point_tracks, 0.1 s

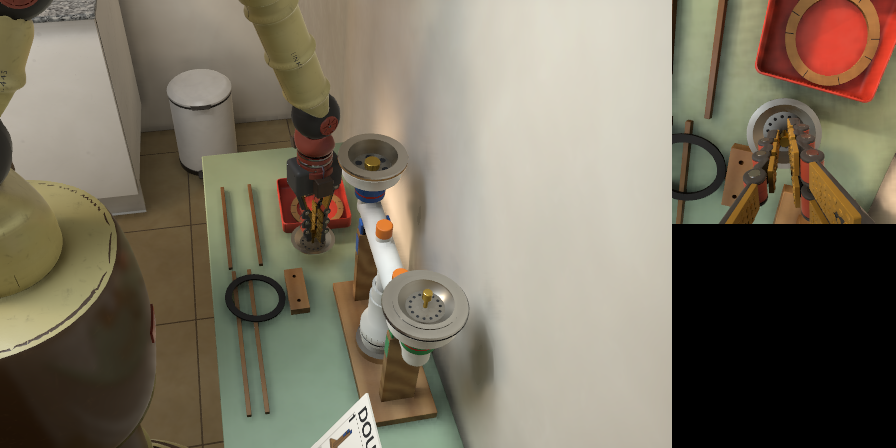R -45 13 1314, -4 71 70, 89 -29 35, 9. Camera 1011, 2 -70 -71
0: (313.1, 183.6, 1.230)
1: (305.3, 231.6, 1.309)
2: (318.6, 227.2, 1.319)

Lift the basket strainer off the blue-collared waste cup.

0: (313.2, 194.0, 1.247)
1: (308.0, 239.9, 1.328)
2: (317.2, 236.8, 1.335)
